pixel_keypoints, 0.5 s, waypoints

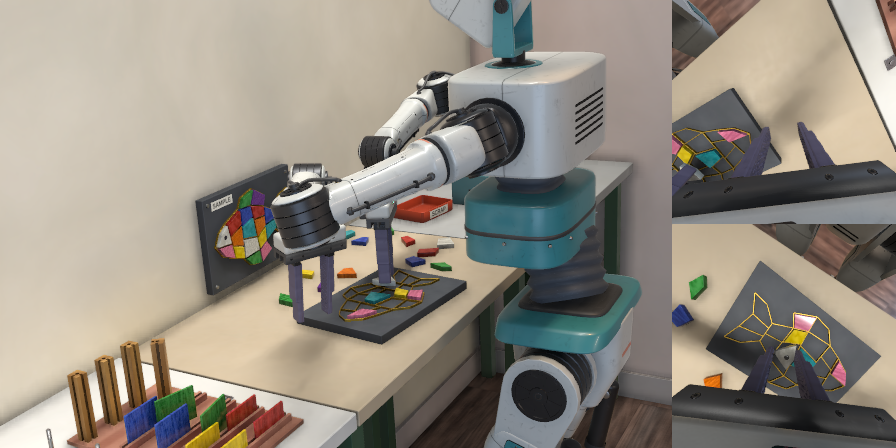R 104 102 1937, 8 95 30, -17 31 -94, 38. L -44 162 1759, 2 92 38, -85 22 -49, 51. Base. Camera 751, -8 -95 -30

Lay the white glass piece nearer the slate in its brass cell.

R515512458530593452508602466 L447552477435649477471636471 B500500500
